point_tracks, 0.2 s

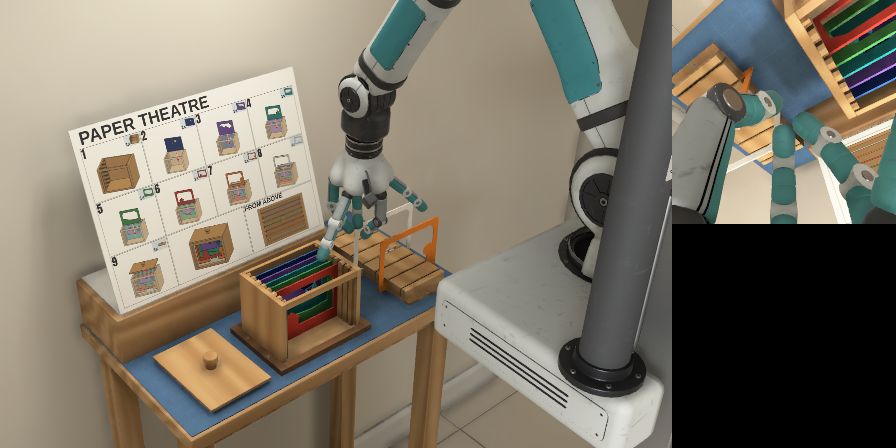R 39 5 1493, -3 82 57, -66 -45 60, 14, tips 0 -15 147, 113 -36 129, 9 12 147, -9 12 147, -112 -37 129. Base. Camera 1757, 1 -85 -52
0: (361.6, 164.9, 1.424)
1: (364.9, 230.4, 1.483)
2: (351.2, 221.2, 1.503)
3: (0.000, -0.015, 0.147)
4: (0.113, -0.036, 0.129)
5: (0.009, 0.012, 0.147)
6: (-0.009, 0.012, 0.147)
7: (-0.112, -0.037, 0.129)
base: (0.000, 0.000, 0.000)

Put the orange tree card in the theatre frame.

0: (384.2, 154.9, 1.455)
1: (386.9, 220.1, 1.511)
2: (373.2, 211.4, 1.533)
3: (0.000, -0.016, 0.147)
7: (-0.112, -0.036, 0.130)
